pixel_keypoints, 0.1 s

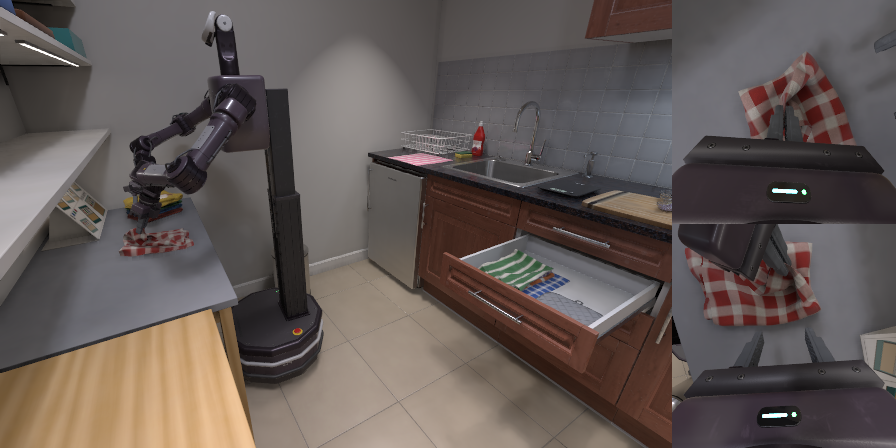R -805 -56 1366, 5 100 -5, -93 2 -37, 60. L -772 25 1273, -41 87 28, 13 -24 96, 3. Base. Camera 1356, -2 -92 -39

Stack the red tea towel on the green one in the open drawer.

L311466488307504497300507488 B500500500
